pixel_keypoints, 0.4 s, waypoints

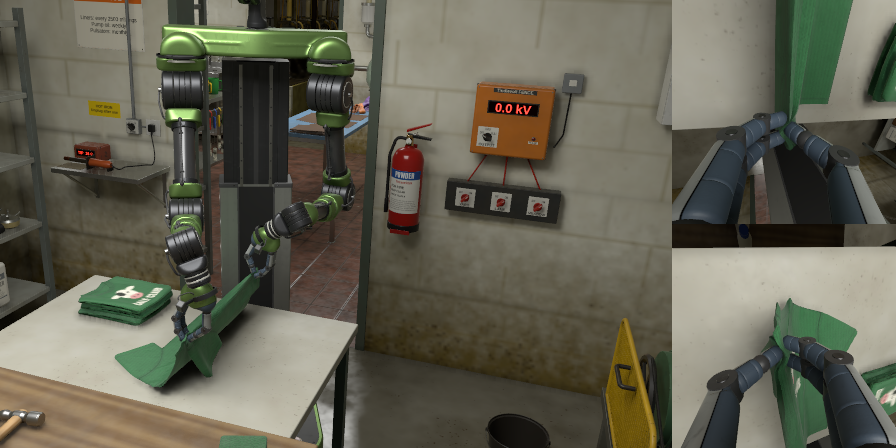R -370 276 1590, -32 88 35, -90 -40 18, 0, tips 0 -10 145, 12 6 147, -12 8 147. L -245 147 1971, -30 87 40, -91 -39 17, 0, tips 0 9 145, 12 -5 147, -12 -5 146. Base. Camera 1768, 4 -94 -33

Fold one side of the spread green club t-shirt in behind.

R375618502364681500358675500t500526485i500480489m500480489 L436531501425579501430582501t500476486i500520490m500520490 B500500500
